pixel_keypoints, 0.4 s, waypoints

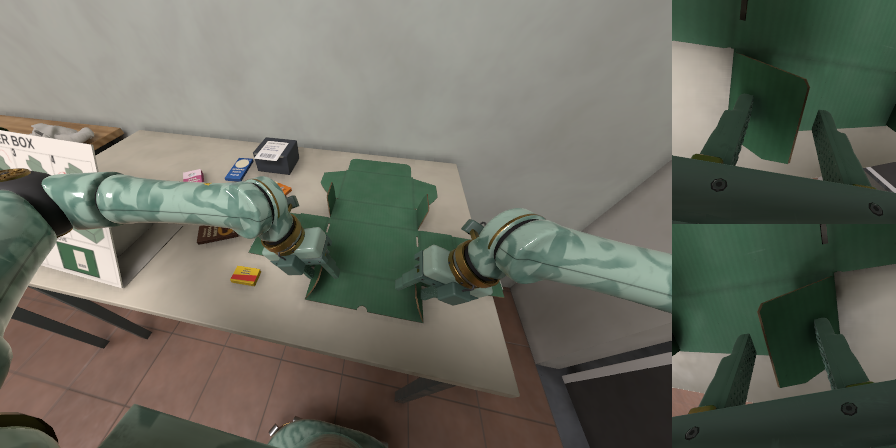R 153 127 441, -37 49 79, 90 38 19, 50. L -29 100 465, 42 60 68, 89 -12 -44, 50. Base. Head 12 48. Camera 467, 0 -67 -74

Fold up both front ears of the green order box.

R619582484569596531600608499 L456542477491574542463570509 B500500500
